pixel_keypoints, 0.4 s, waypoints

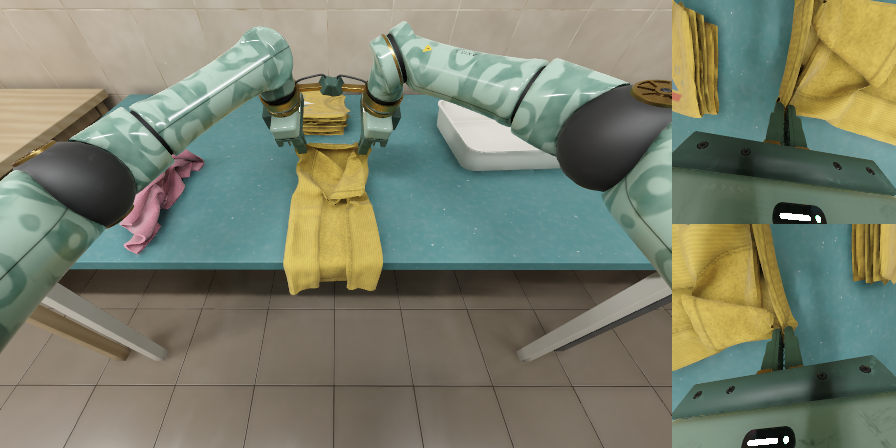R 61 -173 588, -14 36 92, 0 -93 37, 4. L -77 -174 586, 14 35 93, 0 93 -36, 4. Base. Head 0 49. Camera 417, 0 -66 -75

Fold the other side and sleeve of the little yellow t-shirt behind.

R542322502526389504526379500 L448321502465387504465378500 B518500500 E500500
